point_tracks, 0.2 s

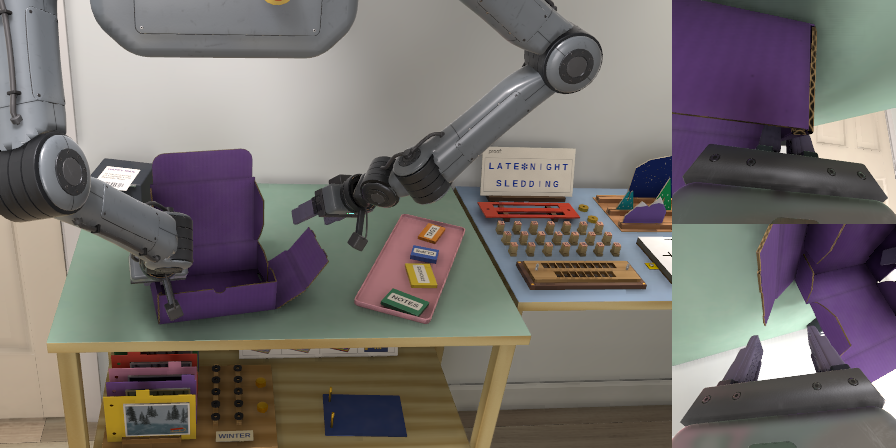R -43 -15 1466, -60 27 75, -78 -1 -63, 64. L -338 98 1425, -30 26 92, -94 6 -32, 14. Base. Camera 870, 8 -86 -50
0: (351.7, 196.4, 1.376)
1: (329.9, 215.4, 1.492)
2: (294.8, 214.8, 1.439)
10: (158.2, 262.1, 1.315)
11: (143.5, 276.5, 1.420)
12: (161.9, 274.9, 1.431)
base: (0.000, 0.000, 0.000)

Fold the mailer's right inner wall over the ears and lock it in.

0: (376.5, 200.2, 1.402)
1: (346.7, 219.7, 1.512)
2: (315.8, 217.6, 1.453)
10: (158.6, 262.2, 1.315)
11: (144.5, 276.5, 1.421)
12: (161.4, 275.2, 1.430)
